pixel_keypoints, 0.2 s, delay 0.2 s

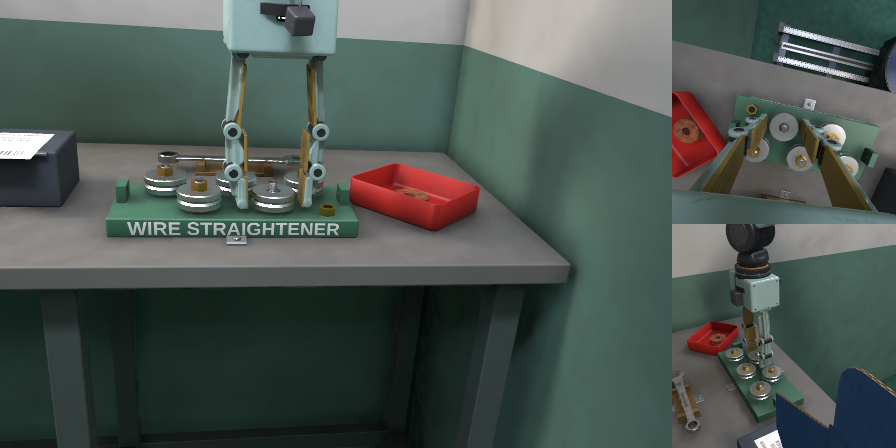R -77 -48 776, -7 93 37, -97 3 -25, 66. Camera 307, 7 -92 -37

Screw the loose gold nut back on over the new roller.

R444259485472407487409408485
